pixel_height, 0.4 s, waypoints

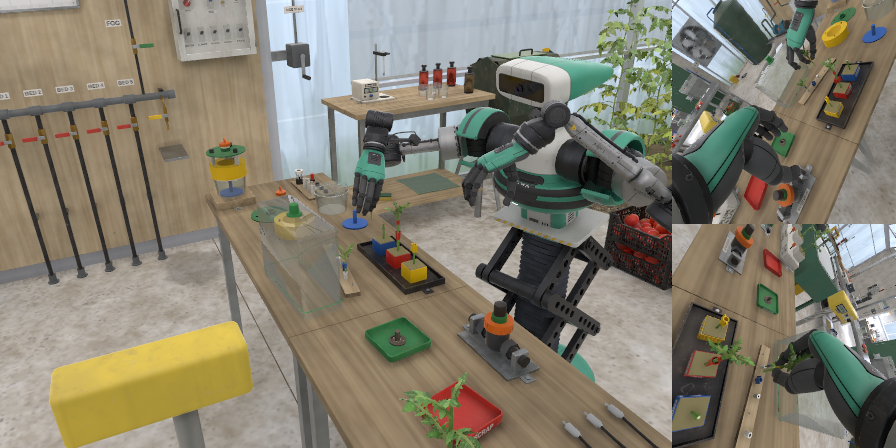R 59 549 1308, -25 97 2, -3 1 -100, 19, tips 22 42 123, 21 59 126, 4 93 125, -12 93 121, -27 95 107. L 314 464 1106, -6 100 -4, 98 5 -19, 58, tips 15 -10 124, 21 -83 126, 4 -83 126, -12 -84 122, -28 -85 109. Base. Camera 743, -2 42 91, 100 5 0

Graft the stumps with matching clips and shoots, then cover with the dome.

R400202214500500499485t500505498i499494498m500500500r500500500l500500500 L489198279500500500499t500500500i500500500m500500500r500500500l500499500 B500500500
